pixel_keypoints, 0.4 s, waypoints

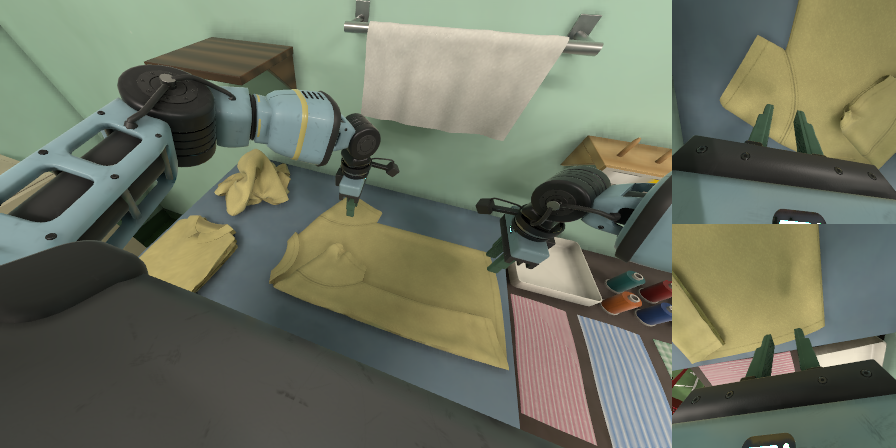R 358 83 508, 0 62 79, 34 -74 58, 30. L 45 -46 619, -1 64 77, -30 73 -61, 30. Base. Head 20 52. Camera 515, 0 -62 -78

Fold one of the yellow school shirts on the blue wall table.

R674494646 L527416623518470616528458600 B500500500 E500499
